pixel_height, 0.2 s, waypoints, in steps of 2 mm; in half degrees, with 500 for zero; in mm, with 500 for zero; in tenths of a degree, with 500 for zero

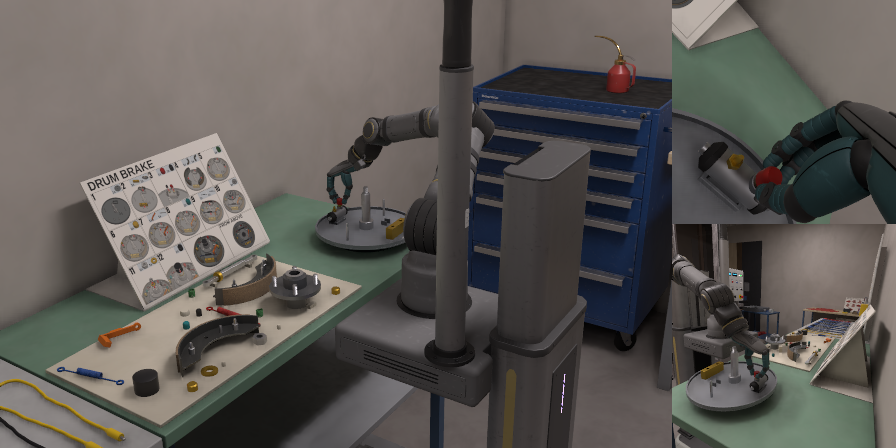R -14 743 1951, -2 100 -1, -85 -1 53, 8, tips 13 27 104, 20 49 105, 5 46 105. Base. Camera 1689, -1 38 92, 100 3 0

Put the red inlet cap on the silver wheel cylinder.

R339200471500500500492t501507498i499496499m500497499 B500500500
